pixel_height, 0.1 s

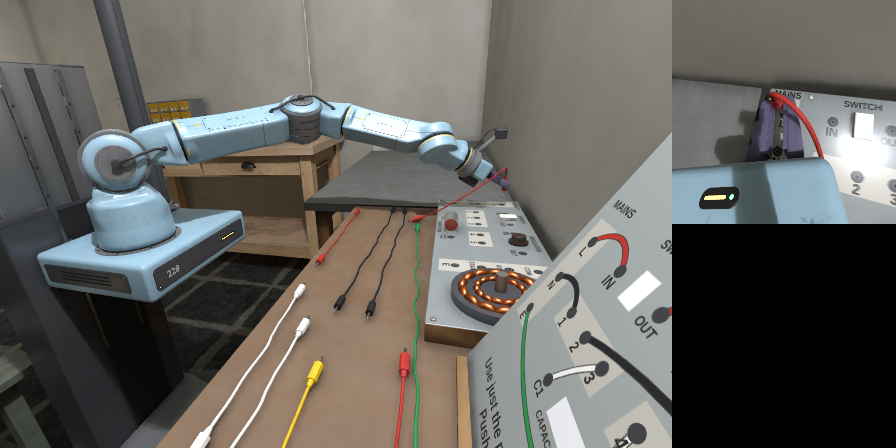R 386 215 777, 85 53 -1, -1 0 -100, 11. Base. Camera 304, -2 35 94, 100 7 0

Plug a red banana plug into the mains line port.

R502184083500500499490 B500500500
